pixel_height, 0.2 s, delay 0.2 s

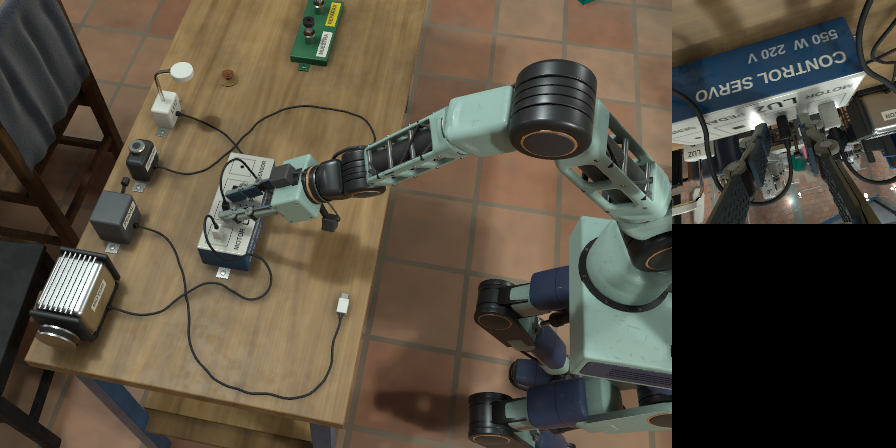R -189 1018 669, -81 56 16, -20 0 -98, 34. Base. Camera 1107, 0 85 53, 100 1 0

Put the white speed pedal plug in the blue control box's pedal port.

R248204114498500491500 B500500500
